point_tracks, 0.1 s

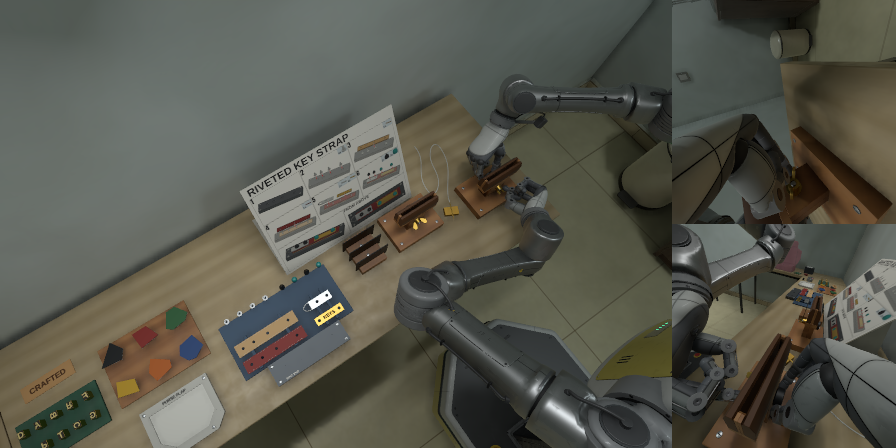R 419 -136 1191, 27 59 76, -83 54 -12, 14, tips 15 27 134, 17 66 135, 7 49 67, -11 47 60. L 471 -99 1183, -48 -52 70, -87 36 -33, 0, tips 23 -48 87, 19 -50 134, 7 -47 80, -11 -44 71. Base. Camera 1135, 0 -36 -93
0: (486.0, 142.0, 1.100)
1: (491.0, 170.7, 1.193)
2: (481.4, 177.1, 1.189)
3: (0.015, 0.027, 0.134)
4: (0.017, 0.066, 0.135)
5: (0.007, 0.049, 0.067)
6: (-0.011, 0.047, 0.060)
10: (542.3, 208.8, 1.098)
11: (503.7, 188.4, 1.179)
12: (509.1, 186.0, 1.186)
13: (0.023, -0.048, 0.087)
14: (0.019, -0.050, 0.134)
15: (0.007, -0.047, 0.080)
16: (-0.011, -0.044, 0.071)
base: (0.000, 0.000, 0.000)

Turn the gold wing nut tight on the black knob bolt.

0: (485.7, 142.1, 1.100)
1: (488.9, 172.0, 1.193)
2: (483.2, 175.8, 1.190)
3: (0.012, 0.045, 0.129)
4: (0.020, 0.050, 0.130)
5: (0.007, 0.048, 0.068)
6: (-0.011, 0.046, 0.060)
10: (535.9, 216.9, 1.107)
11: (498.1, 196.0, 1.189)
12: (503.4, 193.6, 1.195)
13: (0.023, -0.048, 0.086)
14: (0.018, -0.053, 0.135)
15: (0.006, -0.047, 0.080)
